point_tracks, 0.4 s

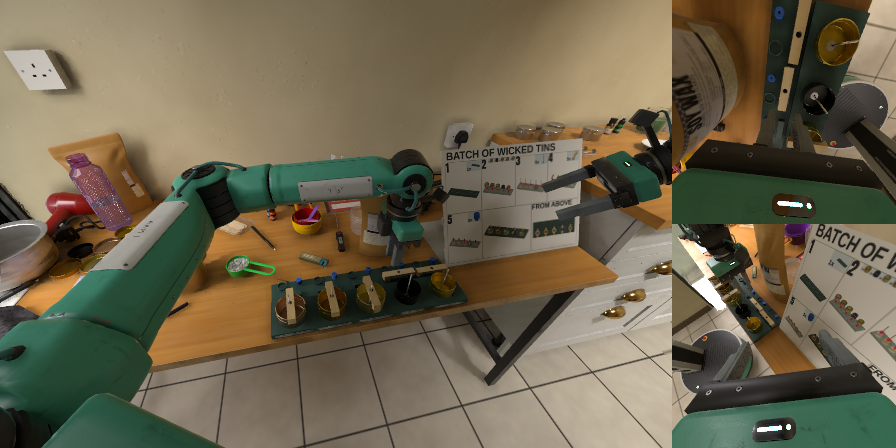R 449 -51 523, -72 34 60, 35 -58 74, 100. L 133 73 595, 0 79 62, 19 61 -77, 24. Base. Head 18 38. Camera 517, 0 -79 -62
0: (641.0, 170.7, 0.451)
1: (565.2, 214.3, 0.479)
2: (548.3, 184.2, 0.568)
10: (400.9, 212.5, 0.521)
11: (396.1, 261.5, 0.578)
12: (389.2, 248.3, 0.612)
base: (0.000, 0.000, 0.000)
head: (0.313, 0.662)

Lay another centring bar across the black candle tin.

0: (640.9, 170.6, 0.451)
1: (565.1, 214.2, 0.479)
2: (548.1, 184.2, 0.568)
10: (398.6, 219.9, 0.535)
11: (394.5, 267.1, 0.592)
12: (387.8, 253.9, 0.626)
head: (0.311, 0.663)
